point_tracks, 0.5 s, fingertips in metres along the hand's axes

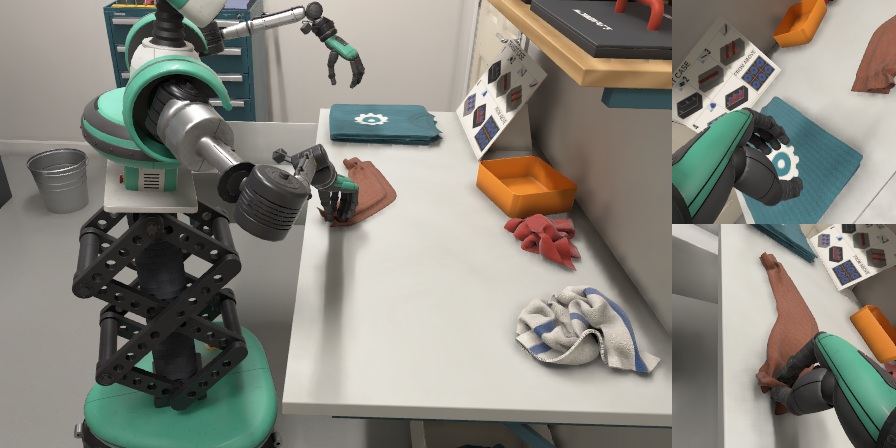R -5 -24 1410, 1 83 56, 57 -46 68, 0, tips 15 35 125, 21 49 125, 6 51 126, -12 47 122, -28 49 109. L 23 -433 1797, -2 86 51, -93 -20 30, 45, tips 15 -16 124, 21 -77 125, 4 -77 125, -12 -77 121, -28 -80 109. Base. Camera 1520, 2 -86 -51
0: (332.6, 169.1, 1.343)
1: (330.6, 215.0, 1.403)
2: (335.4, 211.2, 1.417)
3 thumb: (0.015, 0.035, 0.125)
4 index: (0.021, 0.049, 0.125)
5 middle: (0.006, 0.051, 0.126)
6 ring: (-0.012, 0.047, 0.122)
7 little: (-0.028, 0.049, 0.109)
10: (343.5, 41.3, 1.736)
11: (332.5, 79.8, 1.807)
12: (352.5, 82.6, 1.787)
13 thumb: (0.015, -0.016, 0.124)
14 index: (0.021, -0.077, 0.125)
15 middle: (0.004, -0.077, 0.125)
16 ring: (-0.012, -0.077, 0.121)
17 little: (-0.028, -0.080, 0.109)
base: (0.000, 0.000, 0.000)

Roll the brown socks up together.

0: (353.6, 134.4, 1.373)
1: (342.7, 184.0, 1.403)
2: (347.0, 182.9, 1.420)
3 thumb: (0.022, 0.080, 0.099)
4 index: (0.018, 0.024, 0.112)
5 middle: (0.005, 0.038, 0.119)
7 little: (-0.027, 0.050, 0.109)
10: (343.7, 41.4, 1.736)
11: (332.6, 79.9, 1.807)
12: (352.7, 82.7, 1.788)
13 thumb: (0.015, -0.017, 0.125)
14 index: (0.021, -0.078, 0.125)
15 middle: (0.004, -0.078, 0.125)
17 little: (-0.027, -0.080, 0.109)
